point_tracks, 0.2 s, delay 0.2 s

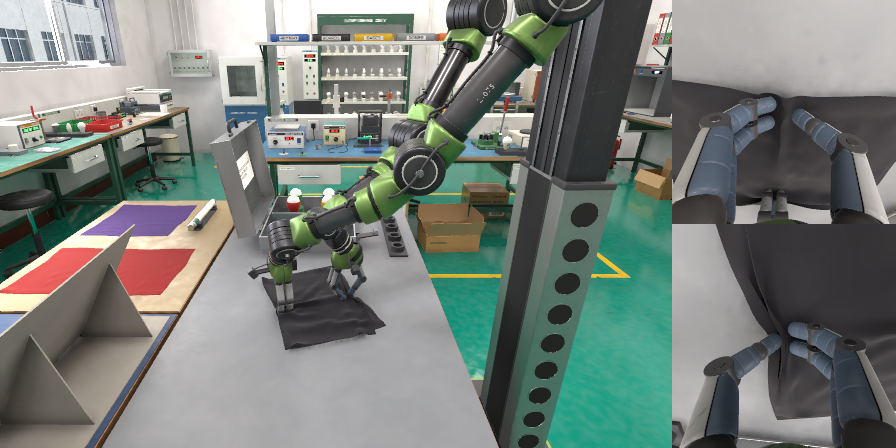R 30 195 1137, 0 92 39, -94 13 -32, 7, tips 0 -11 142, 12 13 144, -12 13 144. L -143 216 1083, 0 92 39, -32 -37 87, 18, tips 0 18 144, 12 -17 146, -12 -17 145. Base. Camera 634, -1 -92 -39
0: (346.2, 254.1, 1.090)
1: (350.3, 291.3, 1.141)
2: (341.2, 293.1, 1.132)
3: (0.000, -0.011, 0.142)
4: (0.012, 0.013, 0.144)
5: (-0.012, 0.013, 0.144)
10: (279.5, 264.1, 1.037)
11: (280.4, 300.0, 1.100)
12: (283.3, 307.5, 1.067)
13: (0.000, 0.018, 0.144)
14: (0.012, -0.017, 0.146)
15: (-0.012, -0.017, 0.145)
base: (0.000, 0.000, 0.000)

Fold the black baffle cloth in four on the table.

0: (344.2, 254.6, 1.089)
1: (348.5, 291.7, 1.140)
2: (339.2, 293.6, 1.131)
3: (0.000, -0.009, 0.142)
4: (0.012, 0.011, 0.144)
5: (-0.012, 0.012, 0.144)
10: (279.7, 264.6, 1.037)
11: (281.3, 302.0, 1.093)
12: (282.9, 306.4, 1.073)
13: (0.000, 0.005, 0.140)
14: (0.012, -0.008, 0.143)
15: (-0.012, -0.008, 0.143)
